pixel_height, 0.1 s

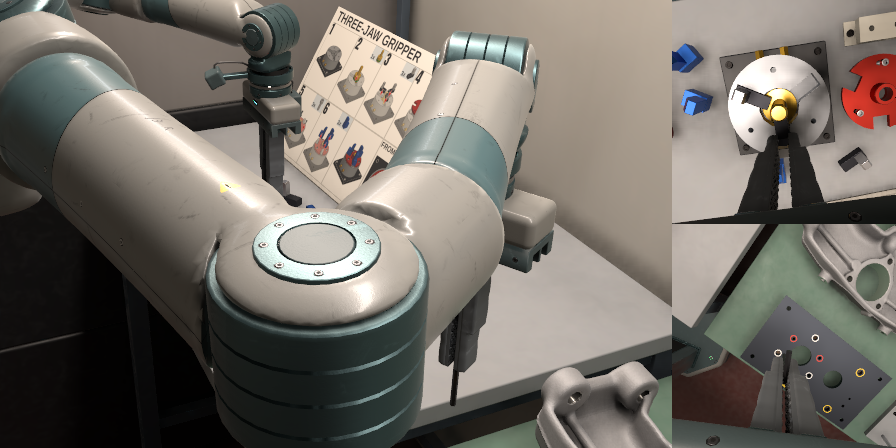R 118 497 673, 0 100 0, 80 0 -59, 4. L -92 649 1303, 0 100 0, -41 0 91, 11. Base. Camera 735, 1 48 88, 100 -1 0

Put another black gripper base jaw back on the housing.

R457351238500500500496 L271192080500500500489 B500500500
